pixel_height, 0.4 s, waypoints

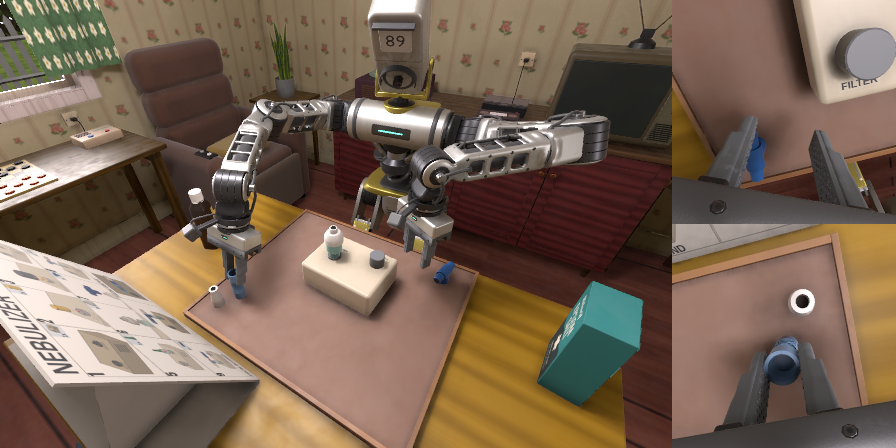R -237 508 473, -14 97 -22, -84 0 54, 25. L 160 472 492, 0 100 0, -46 0 89, 46. Base. Camera 584, -2 62 79, 100 3 0

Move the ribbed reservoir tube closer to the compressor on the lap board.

R234275077500500500490 L442258084501468500500 B500500500
